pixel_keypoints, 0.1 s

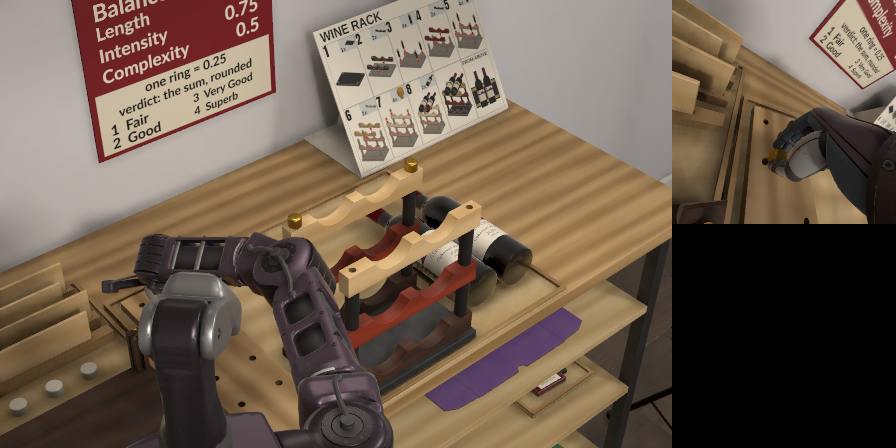R -283 135 1706, 0 79 61, -17 -60 78, 13, tips 13 25 104, 20 49 105, 6 52 106, -8 33 53, -17 33 48. Base. Camera 1209, -1 -79 -61

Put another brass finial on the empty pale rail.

R313495480322591484321579478t501512496i499495498m499492496r500500499l500500499 B500500500
